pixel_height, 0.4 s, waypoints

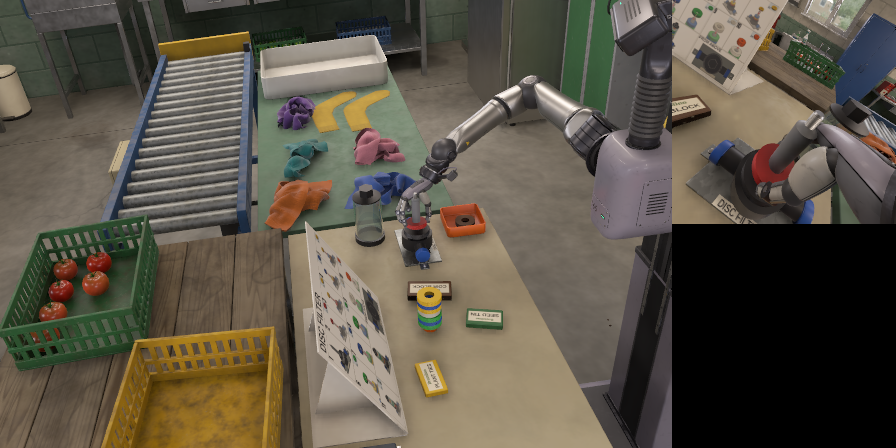R 116 1007 1465, 3 93 -35, -100 -1 -10, 48, tips 13 9 105, 20 70 106, 5 70 105, -8 36 47. Base. Camera 1093, -6 56 83, 99 10 0

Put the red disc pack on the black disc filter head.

R415223076500500499504t500497500i500502500m500502500r500500500 B501499500
